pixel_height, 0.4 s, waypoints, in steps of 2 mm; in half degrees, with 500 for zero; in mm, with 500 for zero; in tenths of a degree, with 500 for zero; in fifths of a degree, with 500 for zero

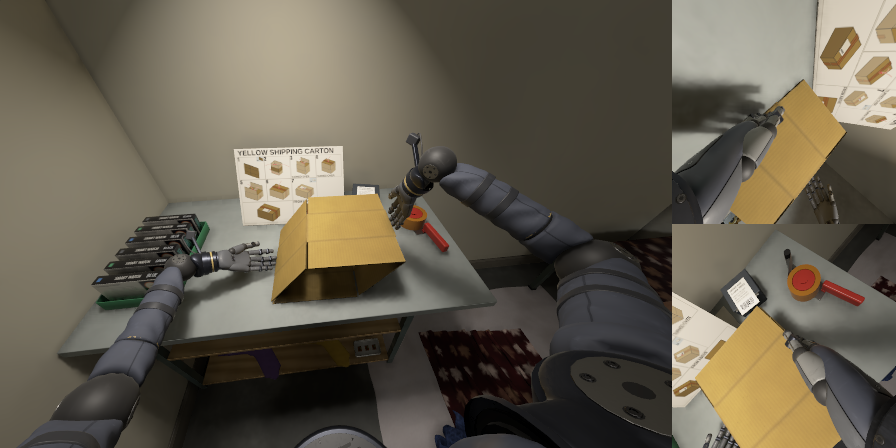R 107 392 515, -82 56 13, 56 71 43, 26, tips 56 104 75, 26 141 100, 4 149 106, -18 140 102, -39 121 88. L -224 502 484, 89 -34 30, -21 -89 -41, 28, tips 55 -104 74, 26 -141 100, 3 -153 100, -18 -147 94, -40 -122 87. Base. Head -19 41. Camera 1397, 0 66 75, 100 0 0

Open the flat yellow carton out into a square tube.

R343204511501500484501t500500500i501501498m499503497r499501499l500501498 L266242447500501497501t500500500i501498497m499497497r497504504l500498497 B500500500 E501500
